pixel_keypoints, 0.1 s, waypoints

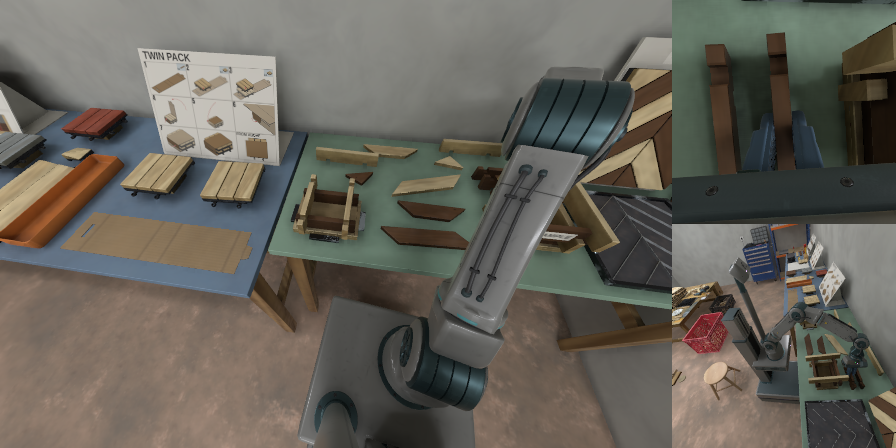R 554 -120 659, 33 71 63, -13 69 -71, 14. Base. Camera 1320, 0 -56 -83

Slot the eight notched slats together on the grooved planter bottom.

R701364453689423452692428465 B500500500
